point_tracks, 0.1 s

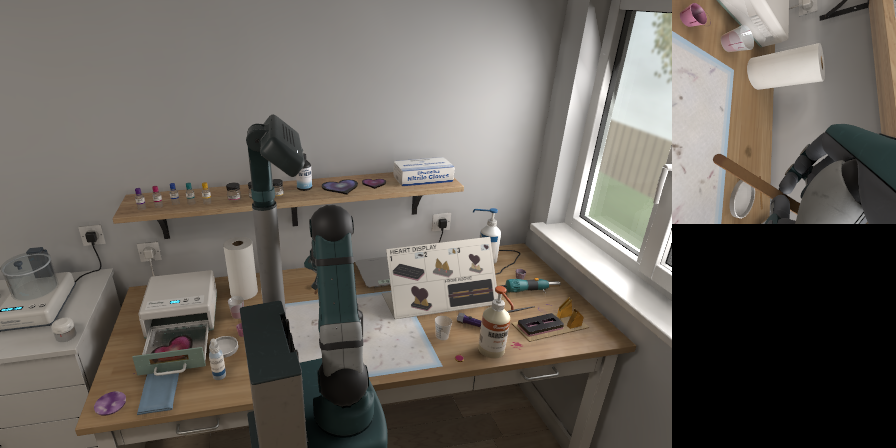R -38 175 1633, 44 52 74, -71 -30 63, 0, tips 18 36 106, 19 57 107, 6 45 64. Base. Camera 1121, -2 -89 -45
0: (307.0, 258.0, 1.545)
1: (325.9, 275.3, 1.627)
2: (321.8, 273.2, 1.640)
3: (0.018, 0.036, 0.106)
4: (0.019, 0.057, 0.107)
5: (0.006, 0.045, 0.064)
base: (0.000, 0.000, 0.000)

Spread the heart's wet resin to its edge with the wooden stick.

0: (308.3, 257.0, 1.547)
1: (326.5, 274.3, 1.630)
2: (322.5, 271.8, 1.643)
3: (0.018, 0.039, 0.105)
4: (0.019, 0.054, 0.106)
5: (0.006, 0.044, 0.065)
